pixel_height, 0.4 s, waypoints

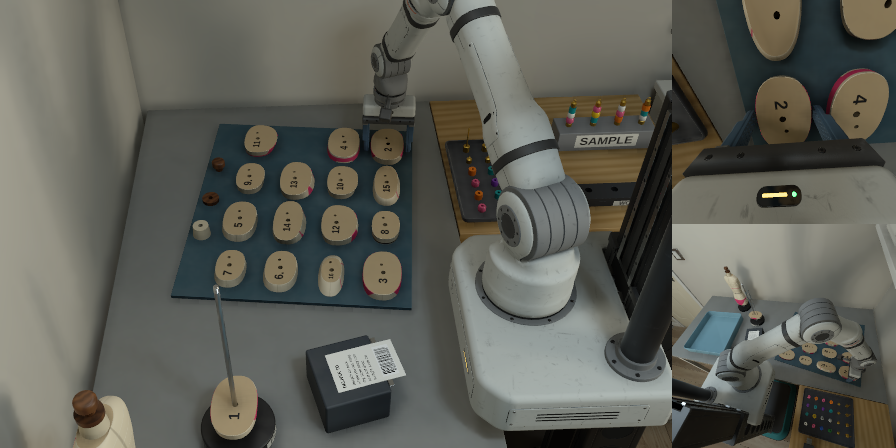R 111 1131 1416, 0 100 0, -100 0 6, 82. Base. Camera 1153, 0 70 72, 100 0 0

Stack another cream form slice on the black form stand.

R386144022500501500479
